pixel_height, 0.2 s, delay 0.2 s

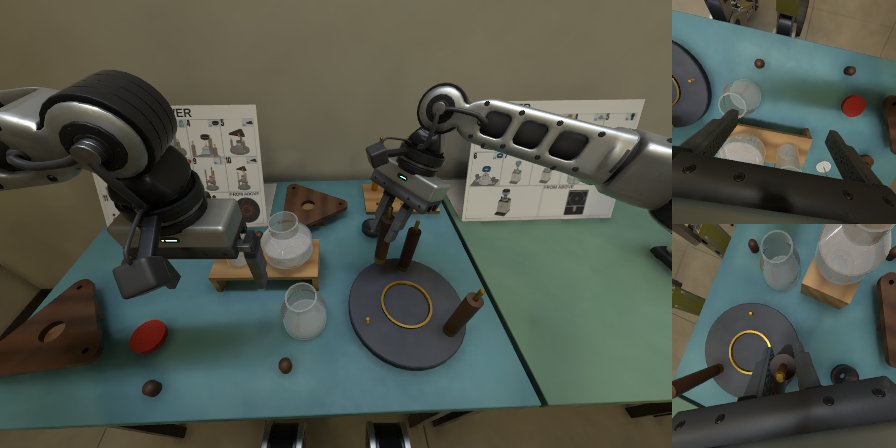R 87 333 306, -30 93 -23, -62 -1 78, 24. L -160 291 181, 0 100 0, -100 0 0, 110. Base. Head 0 46. Camera 495, 0 72 69, 100 0 0

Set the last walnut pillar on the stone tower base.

R376275157499420499476 L215277204 B500500500 E500500
